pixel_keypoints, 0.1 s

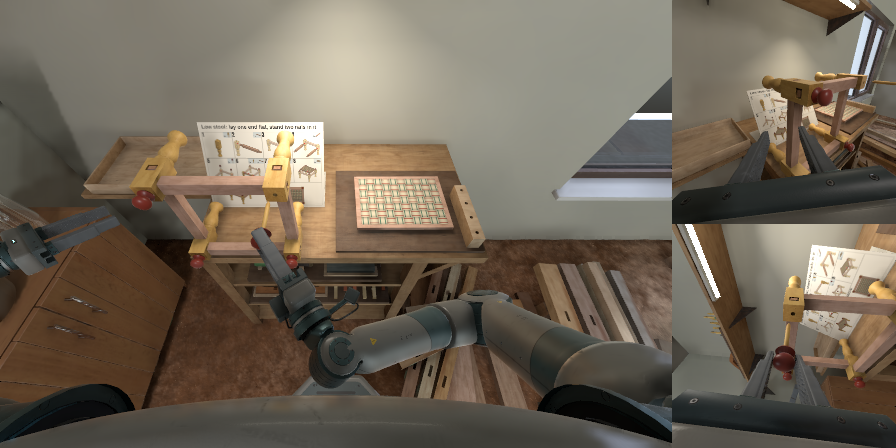R -150 35 539, -57 -70 42, -10 57 81, 38. L -557 -17 651, 61 -47 63, 79 39 -47, 54. Base. Head 0 54. Camera 794, 0 -58 -81

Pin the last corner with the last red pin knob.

R460587531430509540433527522 L207526500 B500500500
